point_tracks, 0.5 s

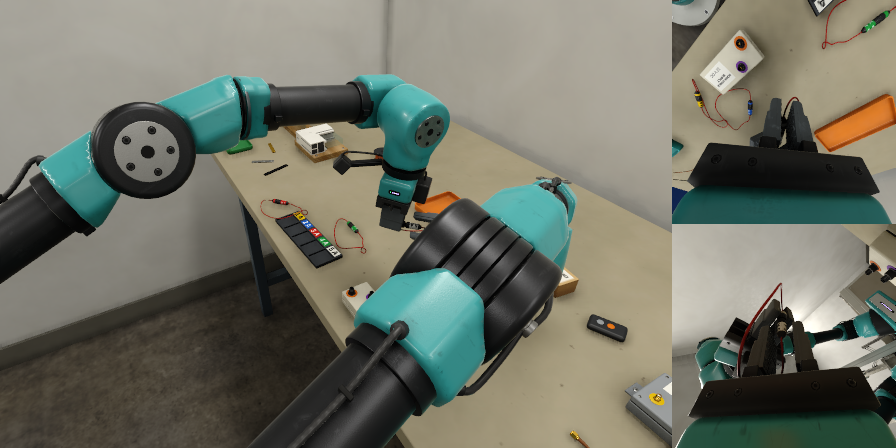R 143 5 746, -94 -18 30, -20 98 -6, 23. L 99 -9 767, -9 77 63, 34 -57 75, 11. Camera 600, -4 -81 -59
0: (492.3, 239.1, 0.710)
1: (421.2, 213.6, 0.747)
2: (416.4, 238.2, 0.744)
10: (404.5, 159.0, 0.691)
11: (393.7, 213.1, 0.778)
12: (389.4, 223.0, 0.755)

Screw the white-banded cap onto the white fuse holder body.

0: (492.2, 238.6, 0.709)
1: (419.9, 219.7, 0.746)
2: (417.6, 231.2, 0.745)
10: (404.4, 158.9, 0.691)
11: (392.9, 214.8, 0.774)
12: (390.1, 221.2, 0.759)
